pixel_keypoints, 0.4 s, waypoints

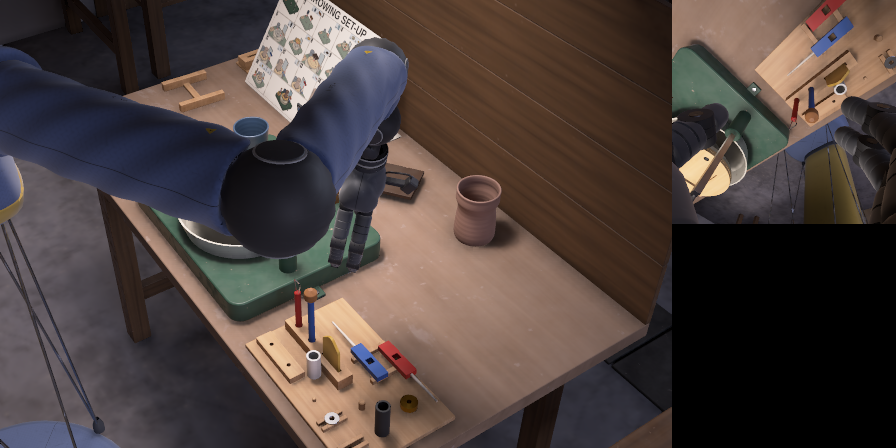R 29 15 1619, -11 64 76, -22 73 -65, 101, tips 0 -63 176, 15 61 178, -15 61 178. Base. Camera 2106, 0 -76 -65

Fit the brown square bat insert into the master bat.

R534325559530372553514438549t500499500i500500500m500500500
